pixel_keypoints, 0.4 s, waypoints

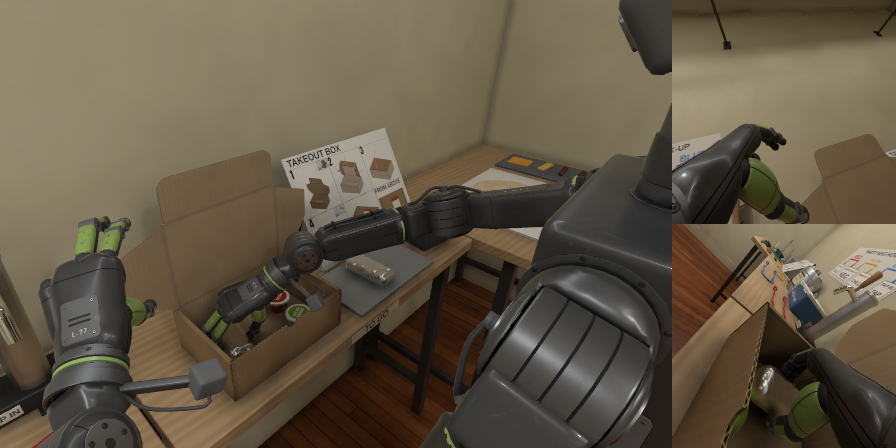R -200 223 782, -32 80 51, -81 6 -59, 50, tips 16 13 124, 24 78 126, 6 78 125, -10 42 56, -22 42 51. L -243 52 480, -17 -15 97, 28 94 20, 89, tips 15 5 124, 24 -99 125, 6 -99 125, -10 -40 66, -21 -39 60. Base. Camera 1412, 2 -87 -49

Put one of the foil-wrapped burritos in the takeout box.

R409608503411668497383678508t500506499i499498500m500497499r500500500l501499501 L255615499312623499280503501t500500500i500500500m500500500r500500500l500500500
